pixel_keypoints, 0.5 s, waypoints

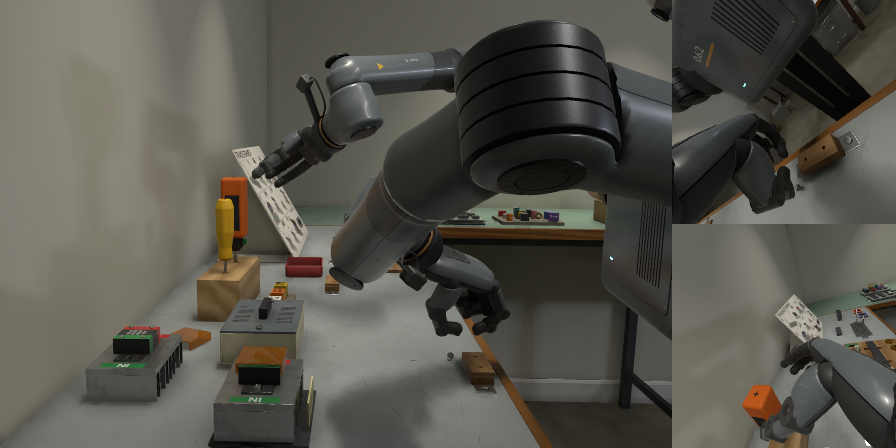R -128 -98 1088, -82 55 14, 6 -15 99, 80, tips 16 -1 124, 28 95 125, 6 95 125, -17 95 121. L 175 146 813, 7 88 46, -97 17 -19, 3, tips 17 -32 107, 25 -60 109, 6 -44 75, -13 -40 66. Base. Camera 1160, 1 -99 -15

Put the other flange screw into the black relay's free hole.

R482361500423420500433415500t500500500i500499500m500500500r500500500 L625534594610662518626665514t500500500i500500500m500500500r500500500 B500500500
